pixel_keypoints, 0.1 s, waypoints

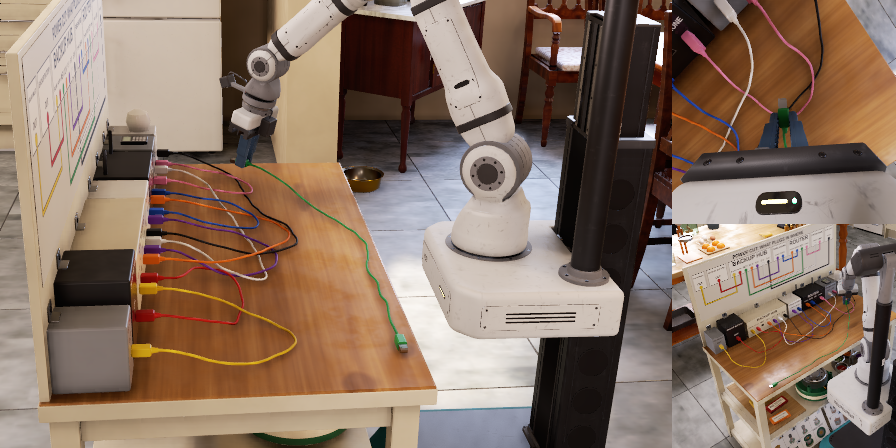R -195 -136 2022, -27 84 47, 46 -32 83, 14. Base. Camera 1471, 3 -93 -37

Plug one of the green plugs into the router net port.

R401329493386409493390405488 B500500500
